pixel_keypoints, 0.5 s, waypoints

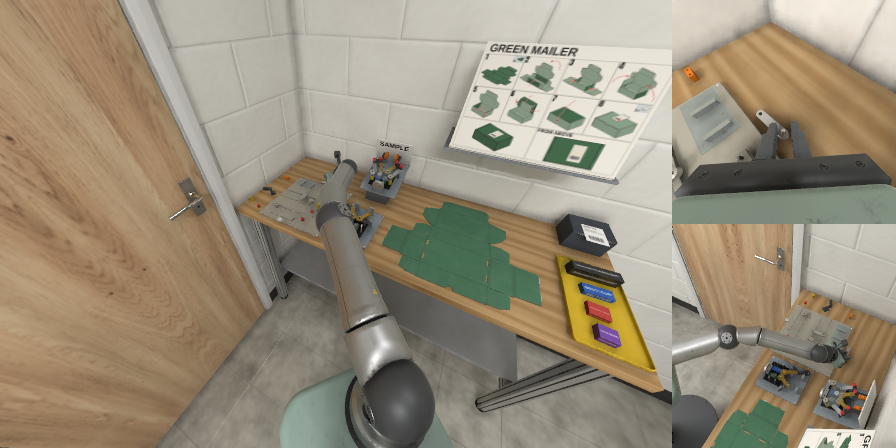R -20 -210 1099, -30 3 95, 91 -28 29, 18. Base. Head -21 44. Camera 627, 0 -72 -69

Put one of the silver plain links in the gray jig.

R503426500493435502496434497 B500500500 E501500
